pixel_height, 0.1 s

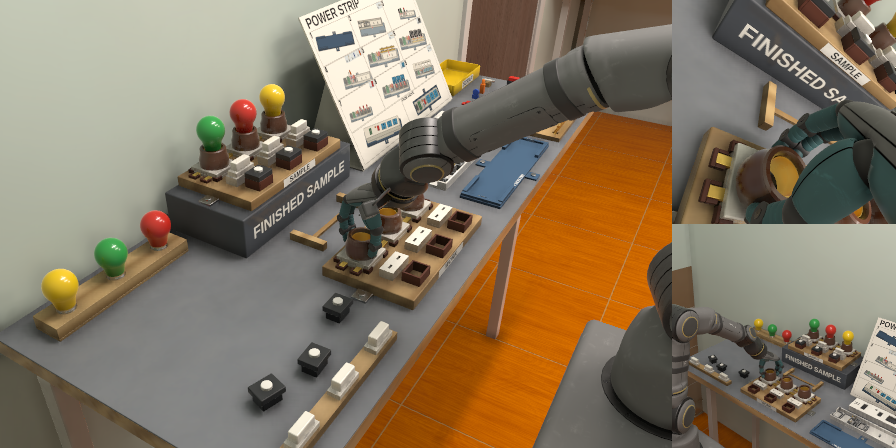R 37 531 768, -1 100 -2, -55 1 83, 40, tips 12 13 104, 20 66 105, 6 66 105. Base. Camera 578, 0 54 84, 100 0 0

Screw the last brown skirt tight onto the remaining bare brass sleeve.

R360241047501552499485t501516497i499491499m500490498 B500500500
